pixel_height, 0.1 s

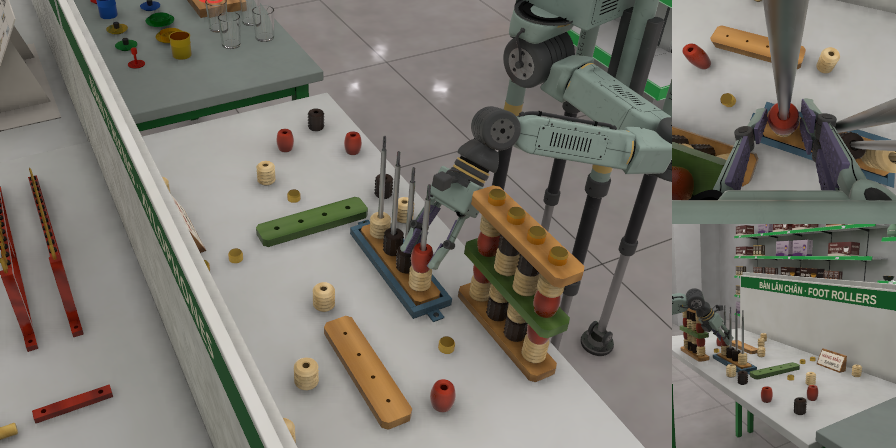R 158 918 1017, -47 77 -43, -68 0 73, 43. Base. Camera 1021, 0 64 77, 100 0 0

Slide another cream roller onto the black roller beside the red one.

R432241115500500500500 B500500500
